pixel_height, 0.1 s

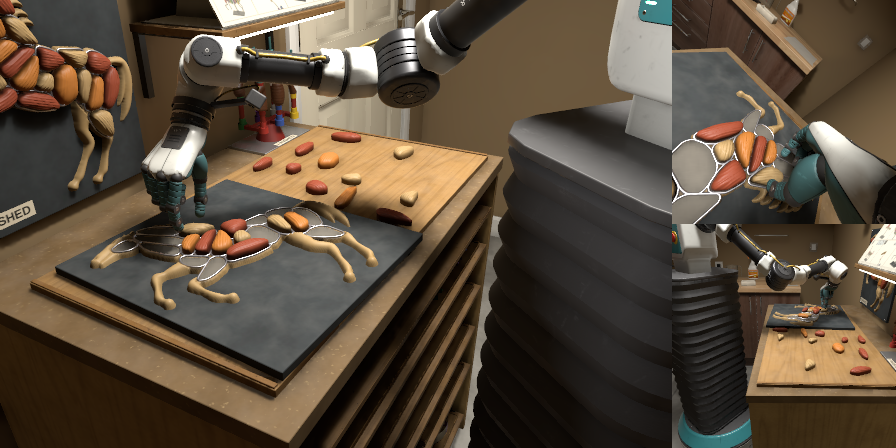R -234 398 769, -1 100 -3, -34 -3 -94, 24, tips 18 19 125, 15 73 126, 6 43 74, -10 40 66, -22 39 59. Base. Camera 471, -1 47 88, 100 1 0

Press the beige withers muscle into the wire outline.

R189219062502500499499t498501499i500500500m500500500r500500500l500500500 B500500500
